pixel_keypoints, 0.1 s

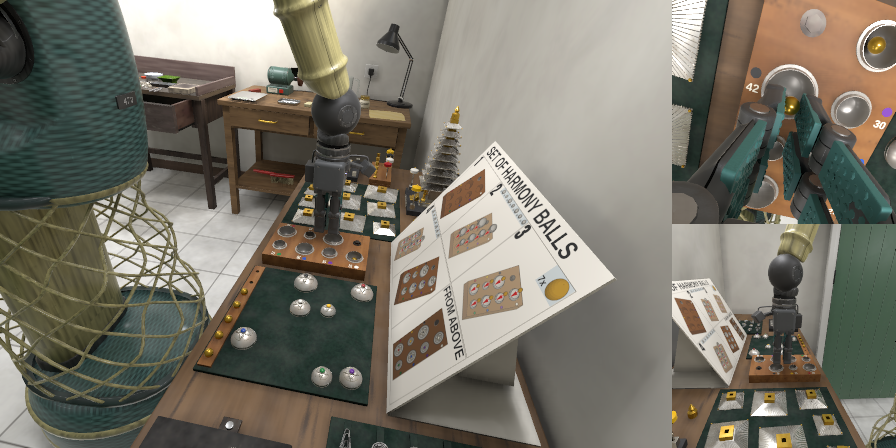R -18 -2 702, -8 85 52, -15 50 -85, 11. Camera 429, 8 -85 -52

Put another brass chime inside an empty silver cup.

R495424506492497502489506510
